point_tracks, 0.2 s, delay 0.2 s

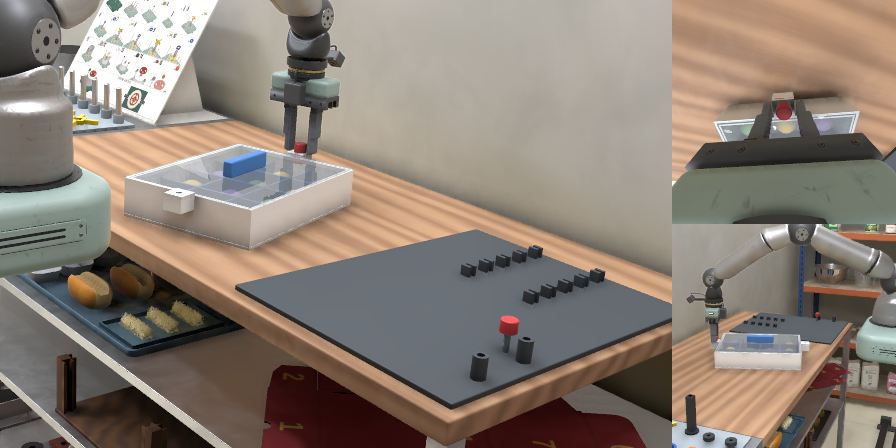R -61 -138 1756, -8 95 31, 87 22 -44, 34. Base. Camera 499, 8 -95 -31
0: (305.1, 75.5, 1.718)
1: (286.7, 141.0, 1.767)
2: (313.4, 146.8, 1.744)
base: (0.000, 0.000, 0.000)

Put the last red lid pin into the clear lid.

0: (305.7, 69.7, 1.715)
1: (287.1, 135.5, 1.764)
2: (313.9, 141.2, 1.741)
